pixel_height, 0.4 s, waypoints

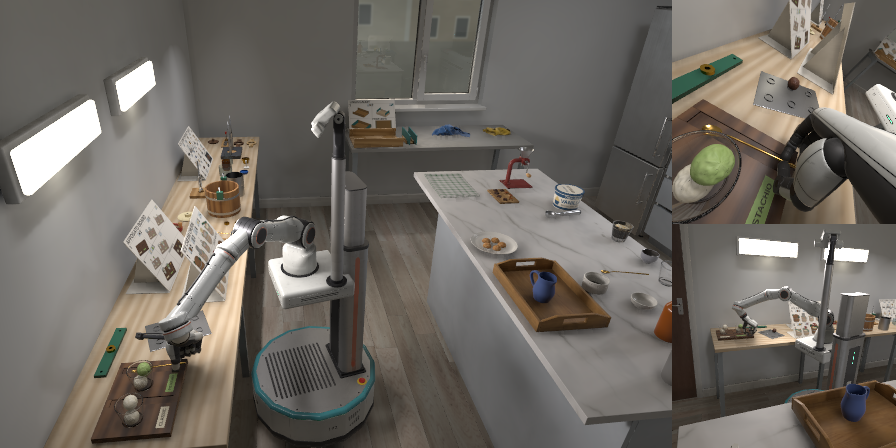R -540 1217 1198, -11 98 -14, -10 13 99, 0, tips 24 55 154, 26 77 157, 9 63 92, -14 60 81, -31 59 74. Base. Camera 1242, 1 47 88, 100 -1 0

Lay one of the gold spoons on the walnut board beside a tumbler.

R171366025500500500500t500503499i500496498m500500500r500500500l501500500 B500500500
